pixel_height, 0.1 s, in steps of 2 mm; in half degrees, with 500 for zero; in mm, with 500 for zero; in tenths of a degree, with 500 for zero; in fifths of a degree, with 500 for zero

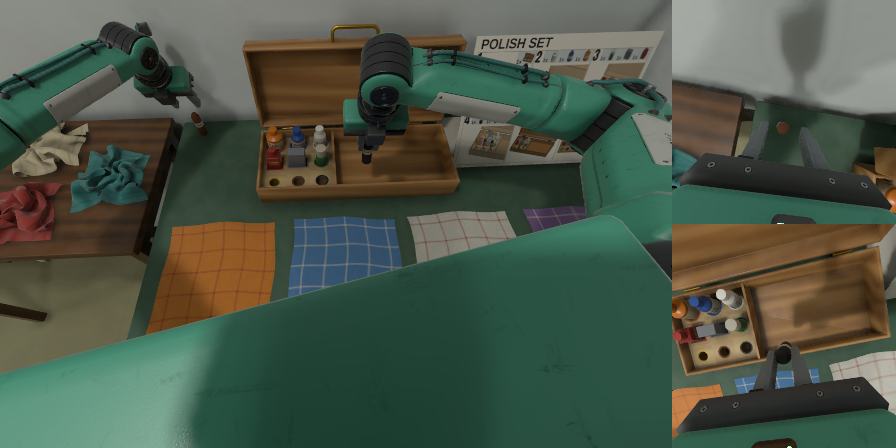R 69 459 432, 0 97 26, 100 0 2, 21. L -390 514 627, -2 91 42, 100 0 6, 45. Base. Head -15 62. Camera 1408, 0 89 47, 100 0 0

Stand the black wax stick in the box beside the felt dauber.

R346144473500497500479 L185101447
